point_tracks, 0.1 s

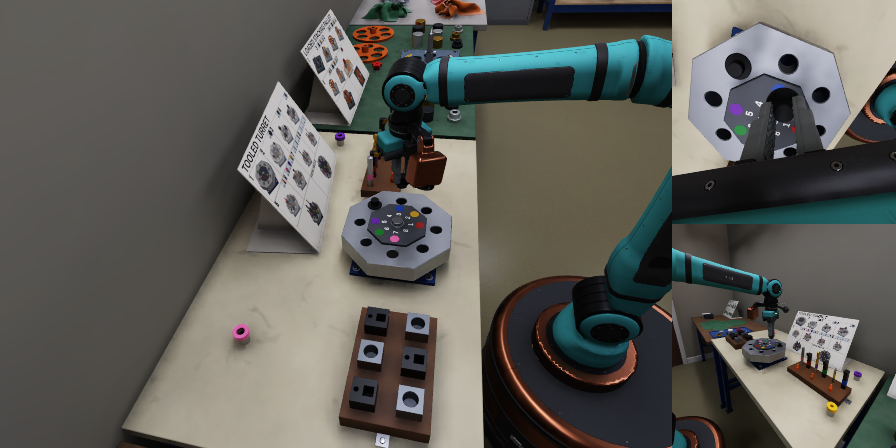R 154 -111 955, 8 71 70, 93 -30 20, 18. Camera 1573, -7 -72 -69
0: (403.4, 130.2, 0.871)
1: (394.0, 177.3, 0.951)
2: (408.9, 172.8, 0.958)

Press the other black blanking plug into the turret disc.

0: (415.8, 157.5, 0.831)
1: (406.9, 204.6, 0.910)
2: (418.0, 200.0, 0.918)
